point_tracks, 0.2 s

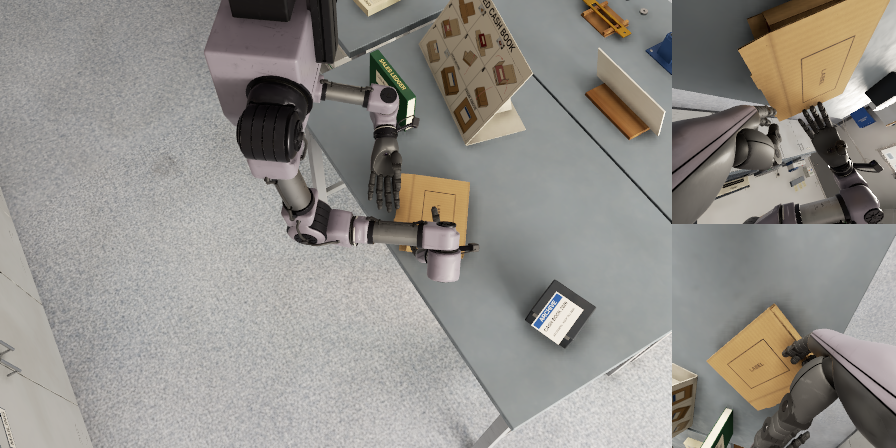R 250 5 1647, -8 -77 63, 6 63 78, 96, tips 15 -13 123, 26 105 124, 5 105 126, -16 109 121, -40 102 103. L 161 -107 1662, 13 63 -76, 8 -77 -63, 39, tips 26 -84 91, 30 -137 104, 5 -137 117, -19 -136 106, -44 -122 85. Base. Camera 1581, -5 -47 -88
0: (440.4, 262.9, 1.572)
1: (433.3, 210.7, 1.602)
2: (430.8, 238.7, 1.692)
3: (0.015, -0.013, 0.123)
4: (0.026, 0.105, 0.124)
5: (0.005, 0.105, 0.126)
6: (-0.016, 0.109, 0.121)
7: (-0.040, 0.102, 0.103)
10: (388.2, 156.3, 1.754)
11: (398.7, 172.7, 1.644)
12: (395.4, 191.0, 1.681)
13: (0.026, -0.084, 0.091)
14: (0.030, -0.137, 0.104)
15: (0.005, -0.137, 0.117)
16: (-0.019, -0.136, 0.106)
17: (-0.044, -0.122, 0.085)
base: (0.000, 0.000, 0.000)

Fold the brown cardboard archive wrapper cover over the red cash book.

0: (440.2, 262.9, 1.572)
1: (433.1, 210.6, 1.602)
2: (430.7, 238.7, 1.693)
4: (0.026, 0.106, 0.124)
5: (0.005, 0.107, 0.125)
6: (-0.016, 0.108, 0.121)
7: (-0.040, 0.101, 0.103)
10: (388.1, 156.6, 1.755)
11: (398.7, 172.9, 1.645)
12: (395.4, 191.2, 1.682)
13: (0.026, -0.084, 0.090)
15: (0.005, -0.138, 0.117)
17: (-0.045, -0.122, 0.085)
